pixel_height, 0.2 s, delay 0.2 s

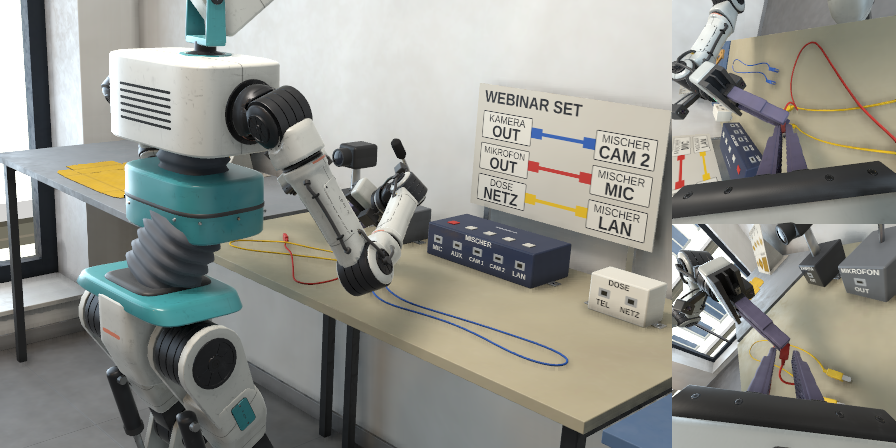R 27 554 1952, -54 50 68, 72 69 7, 29. L 20 545 1980, 56 65 -52, -69 71 14, 8. Base. Camera 641, 1 27 96, 100 -4 0

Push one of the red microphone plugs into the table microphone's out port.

R338223087500500500471 L335216097500500500515 B500500500
